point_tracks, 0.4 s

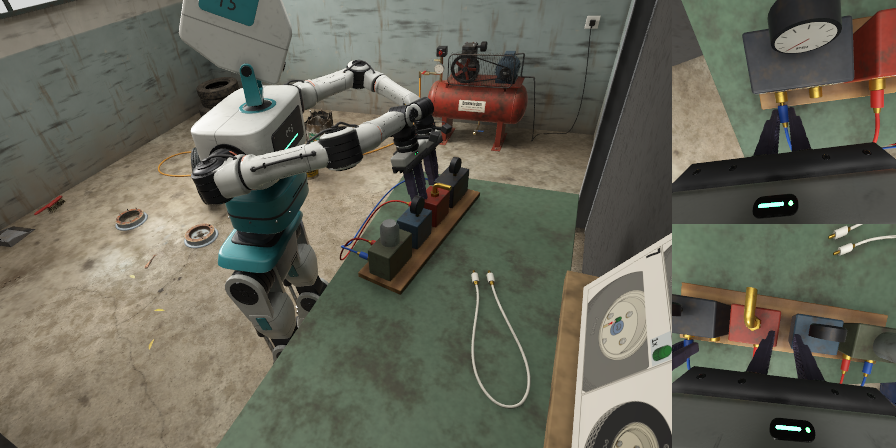R 253 -76 1274, 29 84 47, -60 54 -60, 34. L 344 -156 1481, 26 83 49, -59 54 -60, 16. Base. Camera 853, -11 -79 -60
0: (410.3, 162.0, 1.219)
1: (422.7, 193.4, 1.291)
2: (414.2, 202.4, 1.258)
10: (427.4, 147.3, 1.423)
11: (430.4, 181.2, 1.470)
12: (435.1, 176.3, 1.492)
base: (0.000, 0.000, 0.000)

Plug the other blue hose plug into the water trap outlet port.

0: (409.1, 166.1, 1.229)
1: (421.0, 197.0, 1.303)
2: (412.5, 206.0, 1.270)
10: (430.2, 148.0, 1.418)
11: (434.8, 180.9, 1.468)
12: (437.4, 178.2, 1.481)
